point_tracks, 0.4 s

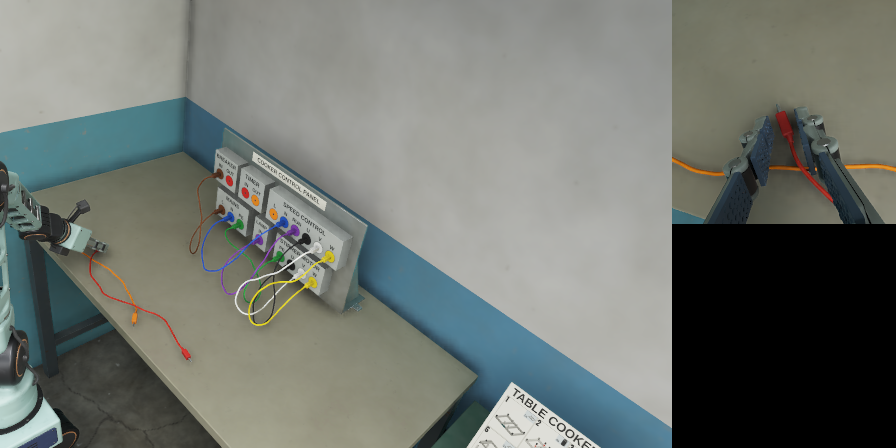R -656 56 1528, 8 21 97, 93 33 -15, 26. Base. Camera 1072, 20 -80 -57
0: (71.6, 235.3, 1.411)
1: (87.9, 240.8, 1.531)
2: (102.7, 246.5, 1.525)
base: (0.000, 0.000, 0.000)

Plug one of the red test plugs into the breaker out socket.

0: (71.8, 235.4, 1.411)
1: (92.0, 242.3, 1.529)
2: (98.5, 244.8, 1.527)
